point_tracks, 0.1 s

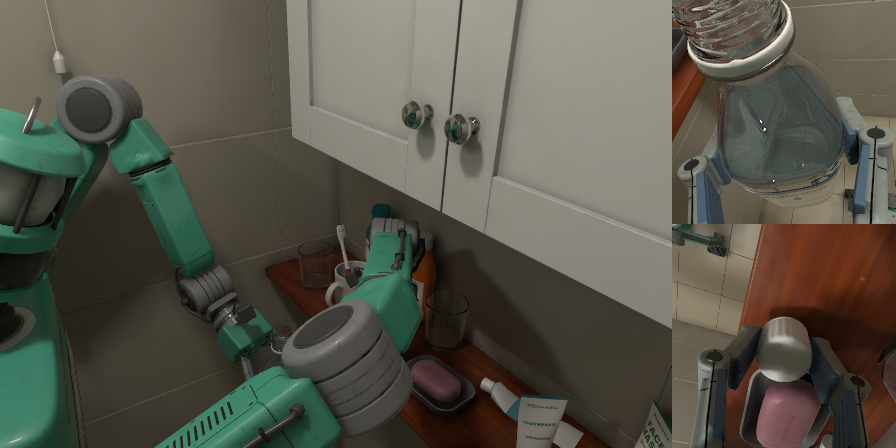R 95 222 892, 1 90 44, 79 -28 54, 37. L -79 260 807, 67 67 -30, -65 34 -69, 69. Camera 1764, 0 -90 -44
0: (391.1, 291.3, 0.839)
1: (376.6, 354.7, 0.877)
2: (400.0, 341.6, 0.907)
10: (239.7, 329.8, 0.844)
11: (265.2, 401.0, 0.777)
12: (304.6, 370.2, 0.838)

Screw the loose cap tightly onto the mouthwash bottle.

0: (382.4, 274.0, 0.813)
1: (369.6, 339.1, 0.852)
2: (390.3, 328.2, 0.878)
10: (238.9, 329.2, 0.843)
11: (264.9, 399.9, 0.777)
12: (303.5, 369.8, 0.837)
